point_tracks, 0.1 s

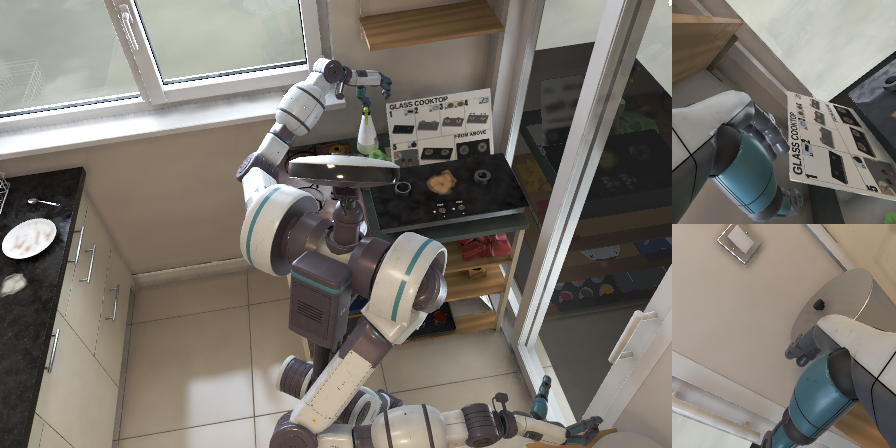R 583 443 1441, 73 -43 54, 67 59 -44, 119, tips 21 -14 152, 30 130 154, 6 130 155. L 154 -476 2193, 32 42 85, -90 41 14, 50, tips 21 -23 153, 30 -93 155, 6 -94 154. Base. Camera 1660, -8 -66 -74
0: (543.7, 430.8, 1.376)
1: (546.0, 380.9, 1.471)
2: (593.6, 421.6, 1.410)
3: (0.021, -0.014, 0.152)
4: (0.030, 0.130, 0.154)
5: (0.006, 0.130, 0.155)
10: (366.9, 77.3, 2.091)
11: (367.3, 101.4, 2.198)
12: (384.1, 93.3, 2.188)
13: (0.021, -0.023, 0.153)
14: (0.030, -0.093, 0.155)
15: (0.006, -0.094, 0.154)
base: (0.000, 0.000, 0.000)

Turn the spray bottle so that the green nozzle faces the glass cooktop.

3: (0.021, -0.013, 0.152)
10: (366.0, 78.1, 2.110)
11: (363.3, 99.1, 2.224)
12: (380.7, 93.1, 2.214)
15: (0.006, -0.093, 0.155)
